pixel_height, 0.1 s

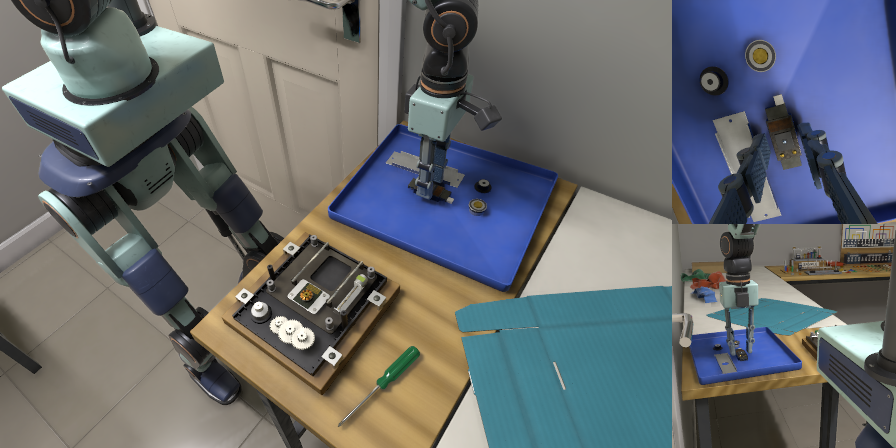R 131 547 569, 1 100 0, -54 0 -84, 35. Base. Camera 585, -5 75 65, 100 6 0

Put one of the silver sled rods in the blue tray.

R431173051 B500500500
